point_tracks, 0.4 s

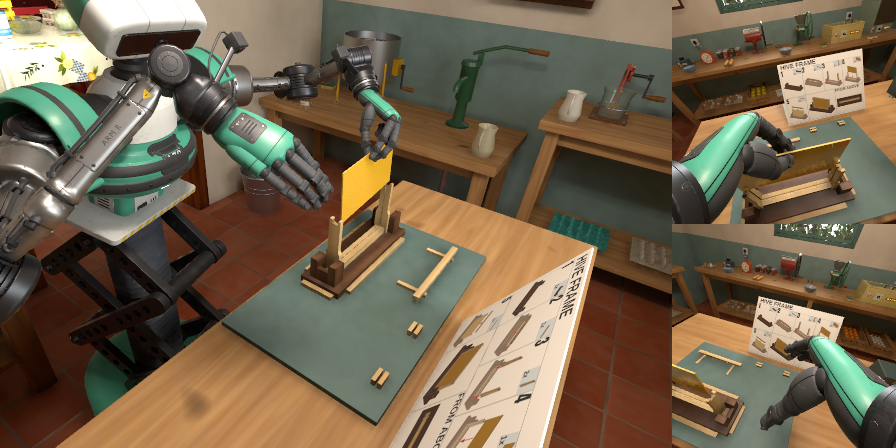R -64 -67 642, 28 55 79, 82 29 -49, 96, tips 15 -12 123, 21 106 124, 4 106 125, -13 107 122, -28 104 102. L 76 -148 886, -25 97 8, -88 -26 40, 0, tips 16 -38 124, 25 -51 126, 6 -52 125, -10 -43 56, -22 -42 51. Base. Camera 629, 7 -84 -54
0: (260.0, 120.6, 0.548)
1: (265.0, 170.4, 0.671)
2: (323.9, 188.4, 0.613)
3: (0.015, -0.012, 0.123)
4: (0.021, 0.106, 0.124)
5: (0.004, 0.106, 0.125)
6: (-0.013, 0.107, 0.122)
7: (-0.028, 0.104, 0.102)
10: (385.9, 96.3, 0.877)
11: (367.0, 151.9, 0.890)
12: (375.7, 153.7, 0.882)
13: (0.016, -0.038, 0.124)
14: (0.025, -0.051, 0.126)
15: (0.006, -0.052, 0.125)
16: (-0.010, -0.043, 0.056)
17: (-0.022, -0.042, 0.051)
base: (0.000, 0.000, 0.000)

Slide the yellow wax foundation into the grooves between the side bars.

0: (259.9, 120.6, 0.548)
1: (264.9, 170.4, 0.671)
2: (323.8, 188.4, 0.613)
10: (387.3, 86.0, 0.865)
11: (368.1, 142.5, 0.878)
12: (376.9, 144.2, 0.870)
13: (0.017, -0.050, 0.120)
14: (0.023, -0.044, 0.123)
15: (0.006, -0.047, 0.123)
16: (-0.010, -0.042, 0.056)
